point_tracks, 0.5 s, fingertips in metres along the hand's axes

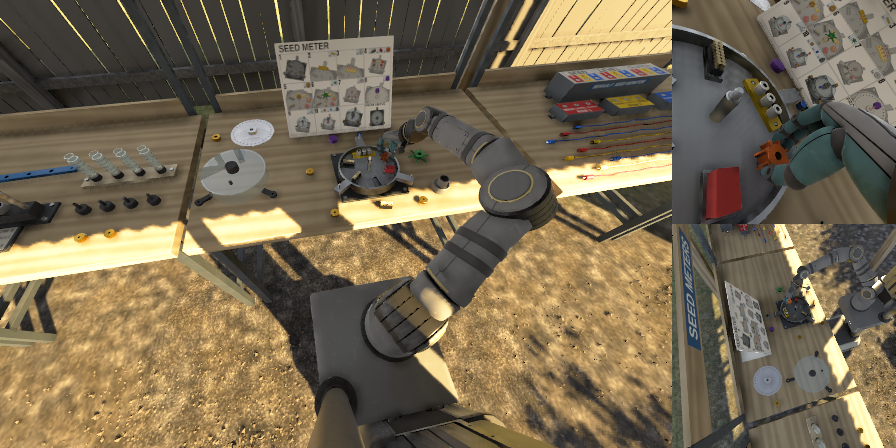R 173 -240 779, -2 50 87, -55 -73 41, 24, tips 13 20 104, 20 57 105, 6 58 105. Base. Head -10 58. Camera 586, 0 -53 -85
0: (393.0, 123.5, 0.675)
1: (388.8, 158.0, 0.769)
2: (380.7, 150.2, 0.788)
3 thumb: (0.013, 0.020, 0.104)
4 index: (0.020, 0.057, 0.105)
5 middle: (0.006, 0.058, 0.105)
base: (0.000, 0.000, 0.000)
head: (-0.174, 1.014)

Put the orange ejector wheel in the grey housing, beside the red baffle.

0: (392.6, 125.5, 0.680)
1: (388.7, 159.6, 0.774)
2: (380.1, 151.5, 0.794)
3 thumb: (0.013, 0.019, 0.104)
4 index: (0.020, 0.058, 0.105)
5 middle: (0.006, 0.059, 0.105)
